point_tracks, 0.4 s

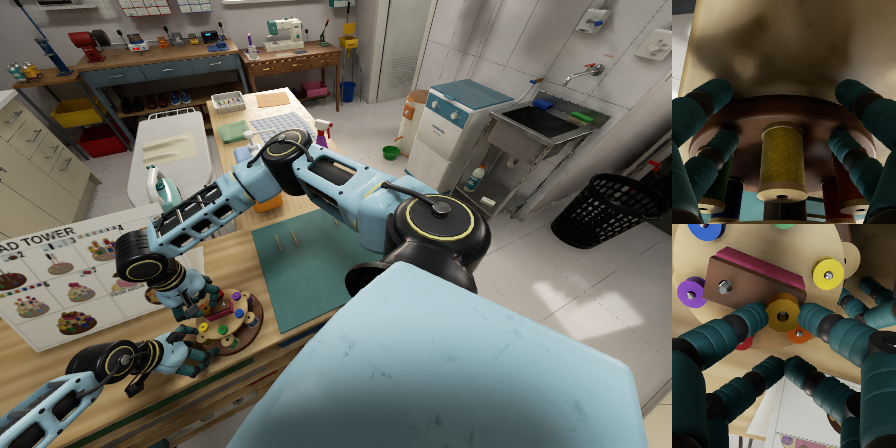R -331 194 552, 0 64 77, -70 55 -46, 15, tips 19 -16 131, 19 15 131, -19 7 128, -19 -7 128. L -354 323 585, 21 38 90, -81 -46 38, 60, tips 19 38 131, 19 -38 131, -19 -38 131, -19 38 131. Base. Head -60 50. Camera 684, 0 -64 -77
0: (173.8, 280.5, 0.459)
1: (207.5, 296.9, 0.560)
2: (193.8, 306.9, 0.544)
3: (0.019, -0.016, 0.131)
4: (0.019, 0.015, 0.131)
5: (-0.019, 0.007, 0.128)
6: (-0.019, -0.007, 0.128)
10: (157.2, 353.5, 0.477)
11: (191.1, 336.7, 0.600)
12: (208.7, 357.0, 0.570)
13: (0.019, 0.038, 0.131)
14: (0.019, -0.038, 0.131)
15: (-0.019, -0.038, 0.131)
16: (-0.019, 0.038, 0.131)
base: (0.000, 0.000, 0.000)
head: (-1.041, 0.881)

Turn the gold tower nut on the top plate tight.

0: (182.9, 278.2, 0.463)
1: (211.9, 300.4, 0.555)
2: (204.6, 298.9, 0.557)
3: (0.019, -0.011, 0.129)
4: (0.019, 0.008, 0.128)
5: (-0.019, 0.008, 0.128)
10: (159.8, 353.8, 0.482)
11: (192.4, 337.5, 0.605)
12: (210.0, 357.8, 0.575)
15: (-0.019, -0.035, 0.132)
16: (-0.019, 0.033, 0.131)
head: (-1.040, 0.881)
